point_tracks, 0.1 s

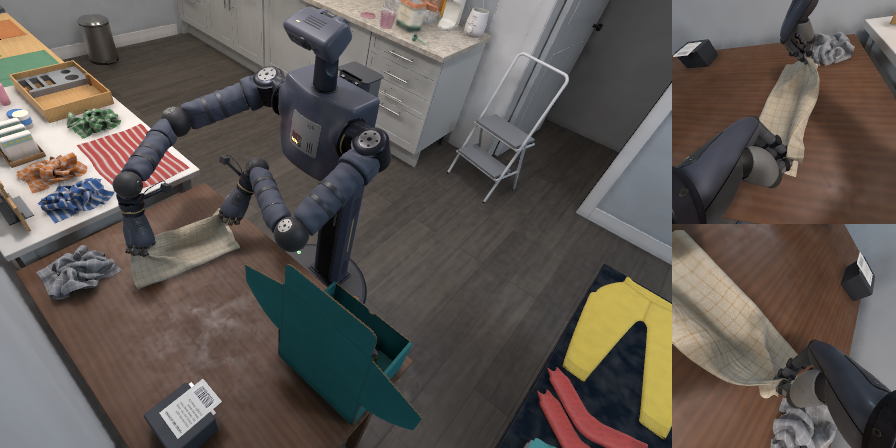R -592 72 1221, -46 50 74, 52 82 -23, 0, tips 14 42 123, 22 50 126, 6 52 125, -12 47 122, -27 49 110. L -381 -25 1364, -43 41 81, 34 -75 56, 0, tips 15 -43 121, 21 -48 125, 5 -41 122, -12 -47 122, -28 -49 109. Base. Camera 1057, 11 -70 -71
0: (145.5, 227.3, 1.133)
1: (139.8, 243.7, 1.224)
2: (142.5, 249.2, 1.219)
3: (0.014, 0.042, 0.123)
4: (0.022, 0.050, 0.126)
5: (0.006, 0.052, 0.125)
6: (-0.012, 0.047, 0.122)
7: (-0.027, 0.049, 0.110)
10: (230.9, 199.7, 1.267)
11: (224.6, 213.5, 1.369)
12: (221.7, 217.9, 1.358)
13: (0.015, -0.043, 0.121)
14: (0.021, -0.048, 0.125)
15: (0.005, -0.041, 0.122)
16: (-0.012, -0.047, 0.122)
17: (-0.028, -0.049, 0.109)
base: (0.000, 0.000, 0.000)

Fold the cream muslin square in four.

0: (142.5, 221.6, 1.142)
1: (137.7, 239.2, 1.232)
2: (140.3, 244.5, 1.227)
3: (0.021, 0.080, 0.100)
4: (0.018, 0.026, 0.113)
5: (0.005, 0.039, 0.119)
10: (229.4, 197.3, 1.270)
11: (223.6, 211.7, 1.372)
12: (220.7, 216.1, 1.361)
13: (0.021, -0.072, 0.103)
14: (0.018, -0.024, 0.112)
15: (0.005, -0.035, 0.119)
16: (-0.012, -0.048, 0.122)
17: (-0.027, -0.049, 0.109)
